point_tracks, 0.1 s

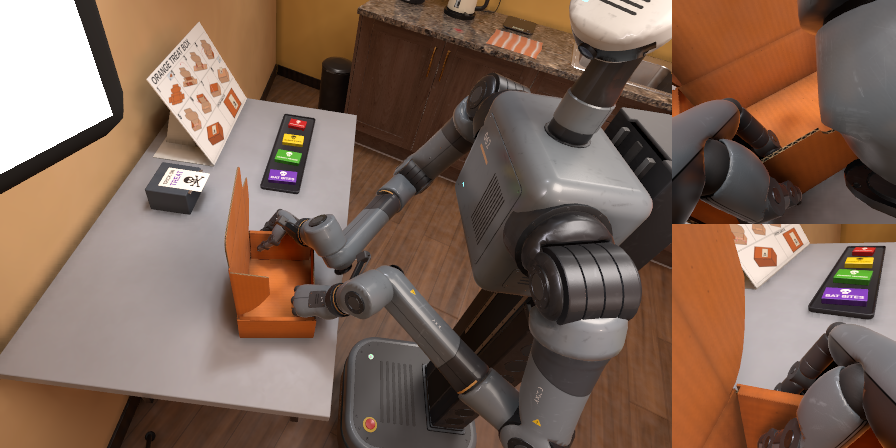R -186 35 978, -75 50 43, -5 -70 71, 15, tips 16 17 123, 23 47 124, 6 48 124, -13 49 121. L -56 184 885, -4 41 91, 100 9 1, 0, tips 17 -38 123, 24 -51 123, 6 -50 123, -13 -49 120. Base. Camera 804, 12 -68 -73
0: (295.2, 212.7, 0.926)
1: (261.2, 241.7, 0.965)
2: (262.3, 231.8, 0.990)
3: (0.016, 0.017, 0.123)
4: (0.023, 0.047, 0.124)
5: (0.006, 0.048, 0.124)
6: (-0.013, 0.049, 0.121)
10: (309.8, 290.0, 0.776)
11: (315.0, 303.7, 0.885)
12: (306.3, 302.9, 0.885)
13: (0.017, -0.038, 0.123)
14: (0.024, -0.051, 0.123)
15: (0.006, -0.050, 0.123)
16: (-0.013, -0.049, 0.120)
base: (0.000, 0.000, 0.000)

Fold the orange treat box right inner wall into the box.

0: (295.7, 209.9, 0.931)
1: (263.8, 239.9, 0.973)
2: (264.4, 234.4, 0.989)
3: (0.019, 0.048, 0.115)
4: (0.022, 0.030, 0.116)
5: (0.006, 0.040, 0.120)
6: (-0.013, 0.044, 0.118)
10: (309.3, 292.8, 0.785)
11: (315.2, 306.2, 0.894)
12: (306.5, 305.6, 0.894)
13: (0.022, -0.074, 0.104)
14: (0.023, -0.034, 0.115)
15: (0.006, -0.042, 0.119)
16: (-0.012, -0.045, 0.118)
